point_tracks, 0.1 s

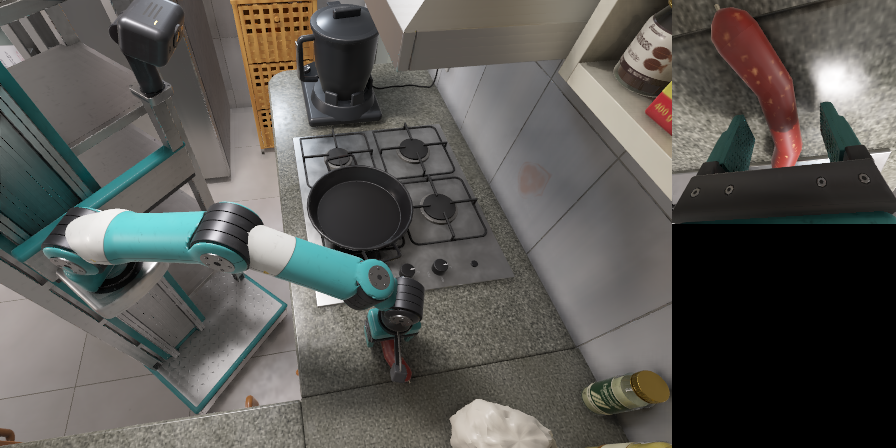R 112 240 772, -3 56 83, -99 12 -12, 72. Camera 795, 3 -56 -83
0: (395.8, 313.8, 0.673)
1: (406.7, 329.9, 0.778)
2: (365.8, 336.6, 0.767)

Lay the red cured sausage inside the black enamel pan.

0: (394.4, 316.3, 0.685)
1: (405.5, 331.9, 0.789)
2: (365.2, 338.5, 0.779)
